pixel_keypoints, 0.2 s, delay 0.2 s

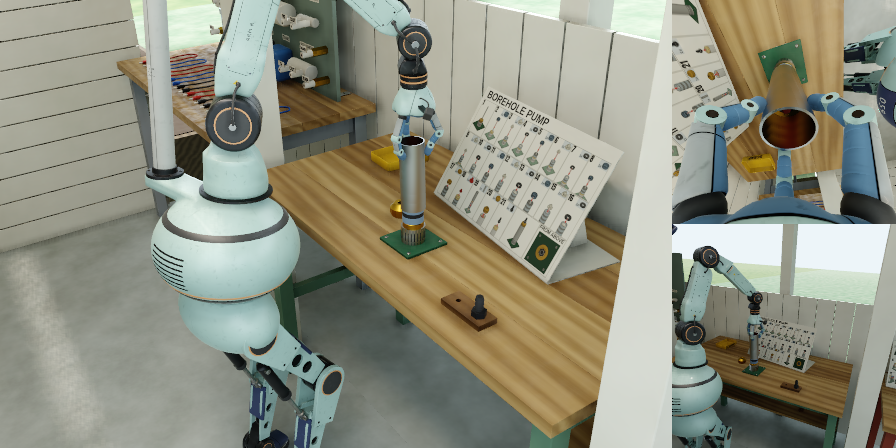R 178 -173 1585, 6 87 49, -96 -8 26, 53, tips 0 -31 146, 32 20 147, -30 18 147. Base. Camera 880, -6 -87 -49

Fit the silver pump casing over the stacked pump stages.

R576337513588411514564409511t500507498i473493490m526493490
